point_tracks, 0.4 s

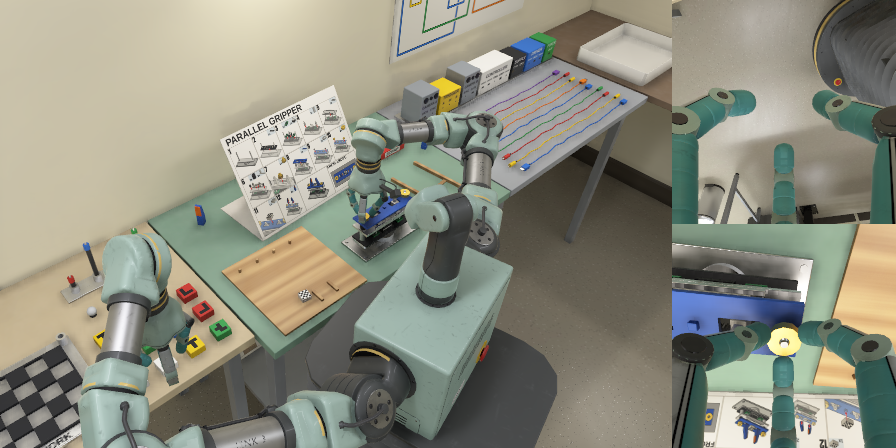R 74 -29 1518, -3 74 67, -95 19 -25, 25, tips 0 -20 146, 18 11 147, -18 10 146. L -284 228 971, -3 74 67, 55 -55 63, 50, tips 0 33 147, 29 -16 147, -29 -17 146. Base. Camera 1130, 3 -74 -67
0: (366.3, 175.5, 1.437)
1: (371.5, 210.5, 1.524)
2: (355.3, 213.6, 1.513)
3: (0.000, -0.020, 0.146)
4: (0.018, 0.011, 0.147)
5: (-0.018, 0.010, 0.146)
10: (151.5, 314.2, 0.890)
11: (179.9, 345.3, 0.993)
12: (149.2, 374.7, 0.949)
13: (0.000, 0.033, 0.147)
14: (0.029, -0.016, 0.147)
15: (-0.029, -0.017, 0.146)
base: (0.000, 0.000, 0.000)

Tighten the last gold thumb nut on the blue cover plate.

0: (366.4, 175.0, 1.435)
1: (364.3, 204.9, 1.536)
2: (362.9, 218.2, 1.497)
3: (0.000, -0.024, 0.146)
4: (0.021, 0.011, 0.146)
5: (-0.021, 0.013, 0.146)
10: (151.4, 314.6, 0.890)
11: (179.9, 345.5, 0.993)
12: (149.1, 375.2, 0.949)
